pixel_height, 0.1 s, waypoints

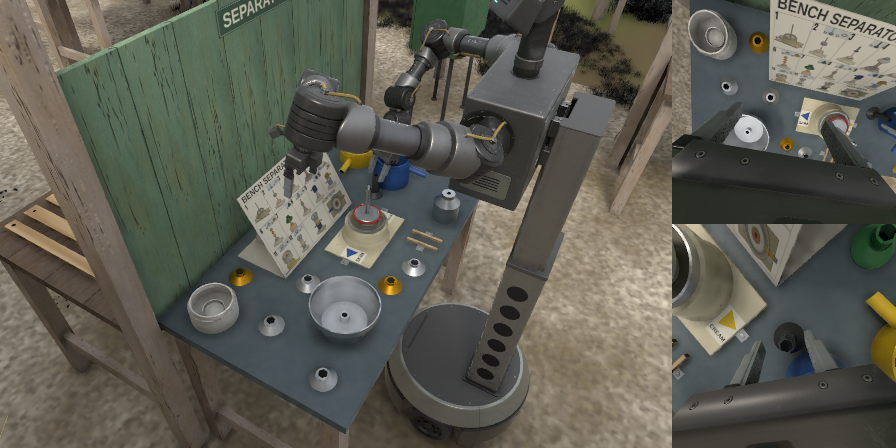R 149 1099 1430, -30 93 -20, -54 1 84, 55. L -91 827 1045, -15 99 9, 52 0 86, 110. Base. Camera 1194, 0 69 73, 100 0 0

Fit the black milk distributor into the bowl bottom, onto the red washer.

R375179070500500501500 L300180367501500499500 B500500499
